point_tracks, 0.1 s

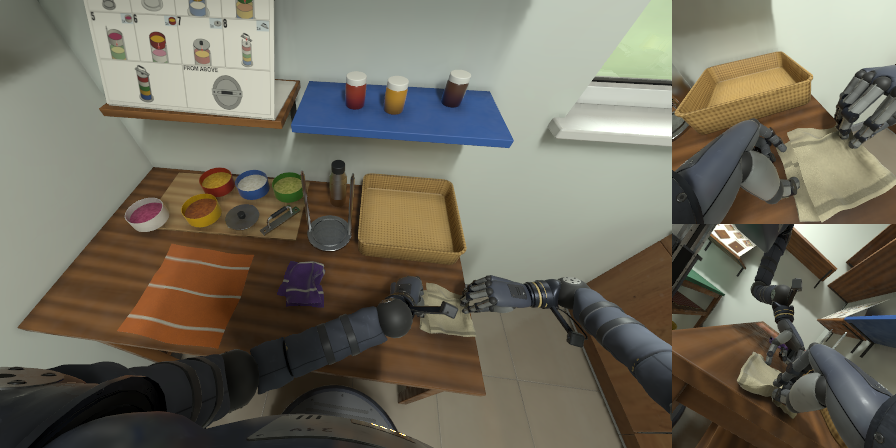R 338 216 674, -61 46 64, -79 -42 -45, 0, tips 15 36 125, 22 50 125, 4 53 126, -12 47 122, -27 49 110. L 228 209 700, 47 57 67, -12 79 -60, 26, tips 15 -18 124, 15 -75 125, 6 -44 74, -10 -40 66, -22 -39 60. Base. Head 8 52. Camera 696, 0 -62 -79
0: (516.1, 293.8, 0.597)
1: (468.8, 308.1, 0.679)
2: (464.5, 305.9, 0.670)
3: (0.015, 0.036, 0.125)
4: (0.022, 0.050, 0.125)
5: (0.004, 0.053, 0.126)
6: (-0.012, 0.047, 0.122)
7: (-0.027, 0.049, 0.110)
10: (407.8, 282.3, 0.619)
11: (421.1, 309.8, 0.686)
12: (419.7, 293.0, 0.714)
13: (0.015, -0.018, 0.124)
14: (0.015, -0.075, 0.125)
15: (0.006, -0.044, 0.074)
16: (-0.010, -0.040, 0.066)
17: (-0.022, -0.039, 0.060)
base: (0.000, 0.000, 0.000)
head: (0.140, 0.908)

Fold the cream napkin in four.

0: (515.3, 294.8, 0.600)
1: (468.4, 309.0, 0.681)
2: (464.0, 306.8, 0.672)
3: (0.017, 0.056, 0.119)
4: (0.020, 0.041, 0.122)
5: (0.004, 0.047, 0.123)
10: (407.6, 282.5, 0.620)
11: (420.7, 310.1, 0.688)
12: (419.4, 293.1, 0.715)
13: (0.013, -0.017, 0.124)
14: (0.015, -0.076, 0.125)
16: (-0.010, -0.040, 0.067)
17: (-0.021, -0.039, 0.060)
head: (0.142, 0.908)
